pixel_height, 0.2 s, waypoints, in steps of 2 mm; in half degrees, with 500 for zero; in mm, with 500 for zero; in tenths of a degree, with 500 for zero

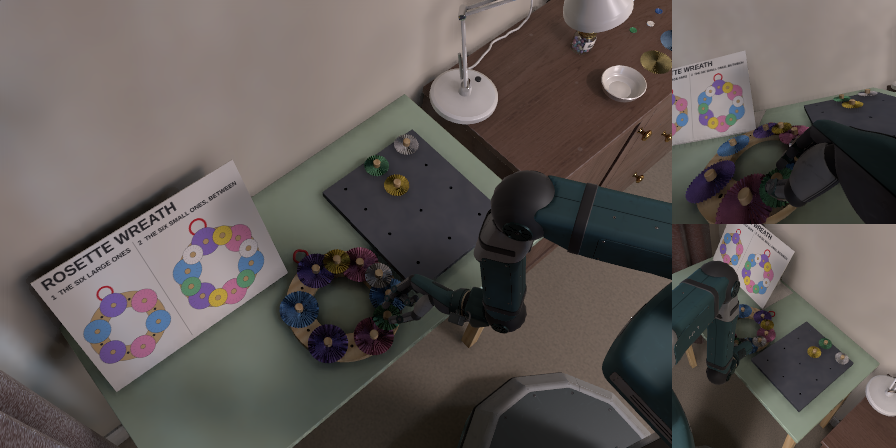R 105 1283 513, -75 60 -27, -34 0 94, 10, tips 16 29 124, 16 61 125, 7 45 62. Base. Camera 2132, 0 87 49, 100 1 0

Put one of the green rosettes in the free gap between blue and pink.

R392298432500504500518t499489500i499514500m500499507 B500500500
